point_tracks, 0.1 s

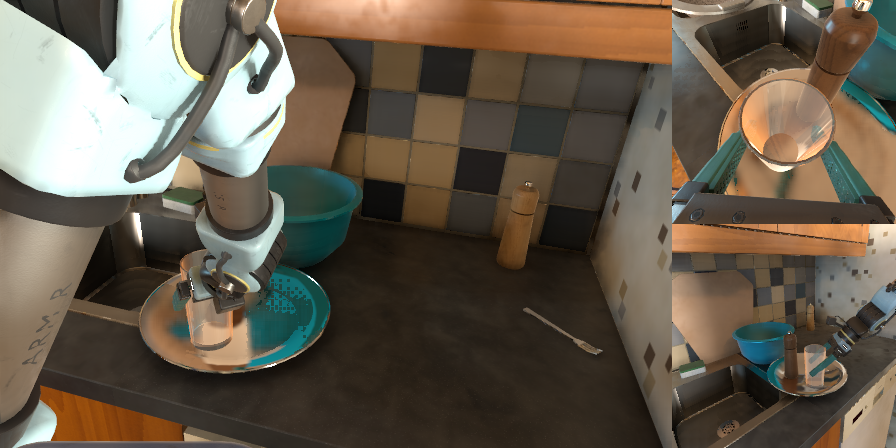R -191 108 737, -39 32 86, 87 -17 46, 76. Camera 504, 5 -90 -44
0: (222.6, 277.1, 0.633)
1: (174.1, 303.5, 0.715)
2: (237.8, 288.0, 0.759)

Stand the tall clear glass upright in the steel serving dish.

0: (222.4, 277.3, 0.633)
1: (172.5, 304.1, 0.714)
2: (238.9, 287.9, 0.760)
